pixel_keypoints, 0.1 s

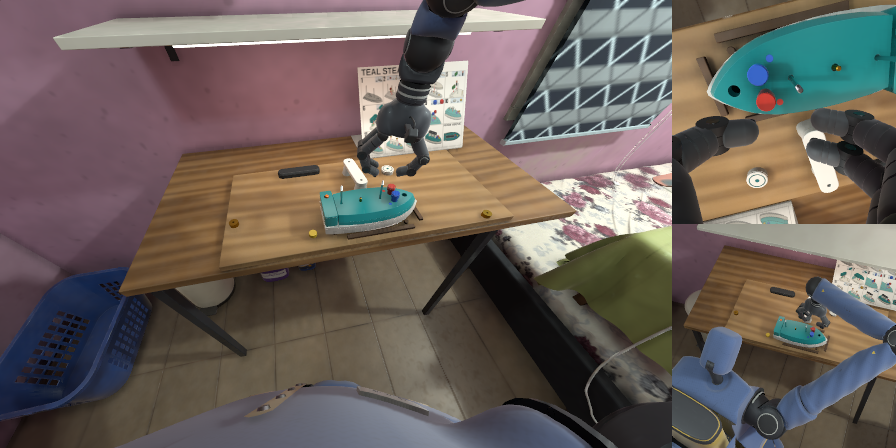R 130 -132 575, -9 64 76, -99 -12 -2, 43, tips 0 -34 159, 15 32 160, -15 32 160. Base. Head 3 48. Camera 478, 0 -67 -74

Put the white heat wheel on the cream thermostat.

R564349520562413531538418502t500499500i500501500m500501500 B500500500 E500500
